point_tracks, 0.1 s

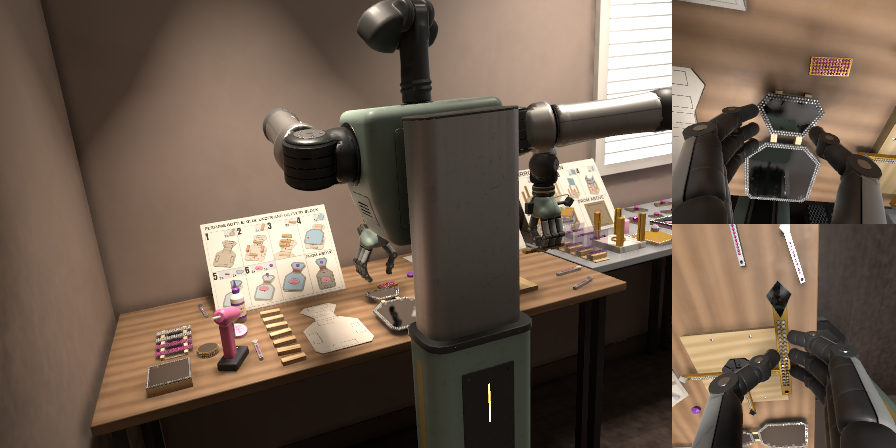R 600 59 1386, 10 96 25, 30 21 -93, 8, tips 0 -13 144, 23 13 146, 0 12 146, -23 12 146. L 127 147 1461, 10 96 25, 93 -18 33, 57, tips 0 38 145, 23 -37 147, 0 -36 147, -23 -37 147. Base. Camera 605, -10 -96 -25
0: (542.2, 203.2, 1.357)
1: (538.3, 242.3, 1.400)
2: (545.2, 244.7, 1.373)
3: (0.000, -0.013, 0.144)
4: (0.023, 0.013, 0.146)
5: (0.000, 0.012, 0.146)
6: (-0.023, 0.012, 0.146)
10: (373.2, 233.5, 1.432)
11: (387.7, 268.4, 1.474)
12: (365.1, 273.9, 1.448)
13: (0.000, 0.038, 0.145)
14: (0.023, -0.037, 0.147)
15: (0.000, -0.036, 0.147)
16: (-0.023, -0.037, 0.147)
base: (0.000, 0.000, 0.000)

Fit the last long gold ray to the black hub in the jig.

0: (542.3, 203.1, 1.356)
1: (539.3, 242.6, 1.395)
2: (544.2, 244.3, 1.377)
3: (0.000, 0.008, 0.133)
4: (0.023, 0.000, 0.140)
5: (0.000, 0.000, 0.141)
6: (-0.023, 0.000, 0.141)
10: (373.2, 233.5, 1.431)
11: (387.7, 268.4, 1.474)
12: (365.0, 273.8, 1.448)
15: (0.000, -0.037, 0.147)
base: (-0.001, 0.027, -0.002)
